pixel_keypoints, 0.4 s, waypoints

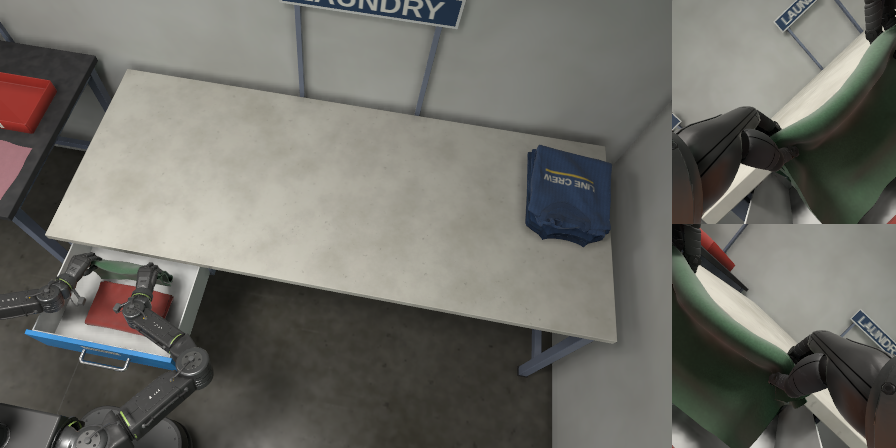R -637 165 1764, -1 -12 99, 2 -99 -12, 3, tips 18 33 104, 17 49 106, 3 47 105, -11 42 102, -23 43 92. L -827 133 1777, 18 -9 98, -30 94 14, 0, tips 20 -37 103, 19 -52 107, 3 -44 104, -11 -41 102, -23 -42 92. Base. Camera 2467, 2 -45 -89

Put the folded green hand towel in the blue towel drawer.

R305583514318574513318569514t500529484i499480491m501490495r500500500 L242566514t498473484i498523490m500504497 B500500500
